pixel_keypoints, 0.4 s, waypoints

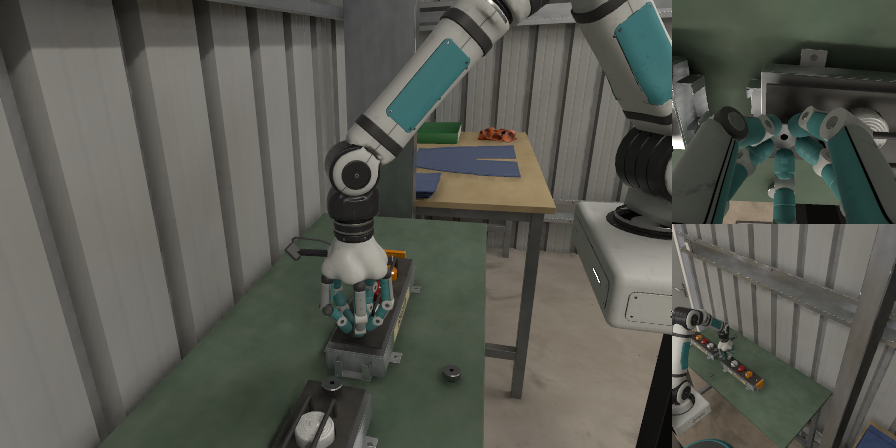R 34 156 738, 5 93 36, 92 -18 35, 19, tips 0 -17 147, 17 -5 146, 11 14 146, -10 15 147, -16 -5 146. Base. Camera 490, -4 -93 -35

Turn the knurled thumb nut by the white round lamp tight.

R517537497513646490527632504t500499500i498500500m500499500r500500501l500500500 B500499500
